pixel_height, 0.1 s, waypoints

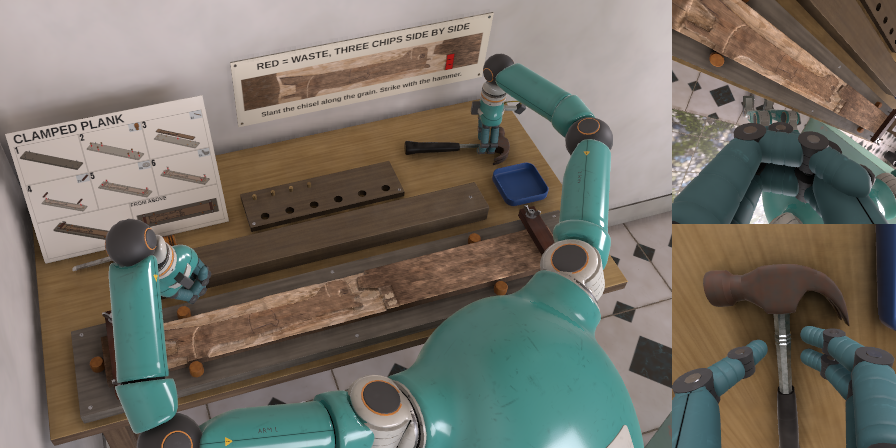R 377 1374 1418, 0 100 2, 5 2 -100, 30, tips 0 -24 145, 12 23 147, -12 23 147. L -224 1115 780, 32 91 27, 63 -42 65, 0, tips 0 -24 124, 12 28 79, -12 28 79. Base. Camera 1376, 0 77 64, 100 0 0

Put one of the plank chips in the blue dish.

R486124061499501500501t500500500i500500500m500501500 L204290261t500520510i500460537m500462536 B500500500
